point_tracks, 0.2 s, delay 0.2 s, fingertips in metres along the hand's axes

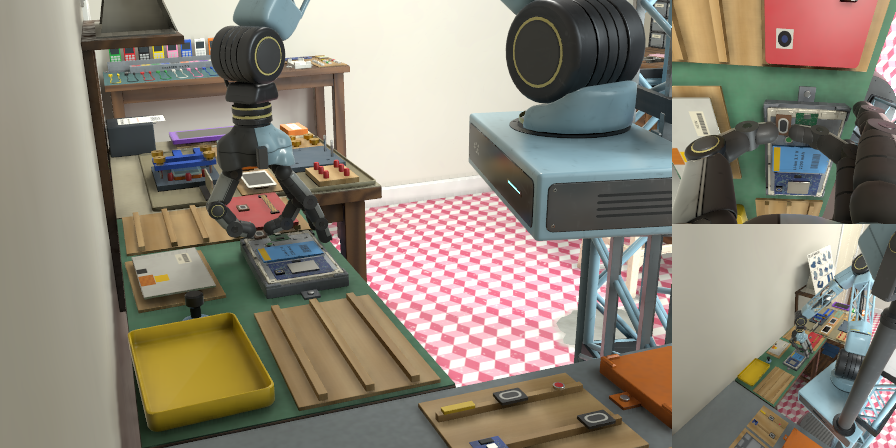R -119 14 1201, 3 94 33, 96 -13 27, 12, tips 0 -19 159, 30 98 175, 0 16 160, -30 97 176. Base. Camera 442, -4 -94 -33
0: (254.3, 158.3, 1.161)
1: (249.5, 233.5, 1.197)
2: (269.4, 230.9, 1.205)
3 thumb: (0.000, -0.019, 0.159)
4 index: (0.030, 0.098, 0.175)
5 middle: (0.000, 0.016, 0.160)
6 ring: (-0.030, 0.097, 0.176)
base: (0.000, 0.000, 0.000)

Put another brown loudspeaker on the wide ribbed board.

0: (253.8, 150.3, 1.157)
1: (252.7, 225.5, 1.194)
2: (265.2, 223.9, 1.199)
3 thumb: (0.000, 0.001, 0.145)
5 middle: (0.000, -0.015, 0.138)
6 ring: (-0.030, 0.094, 0.177)
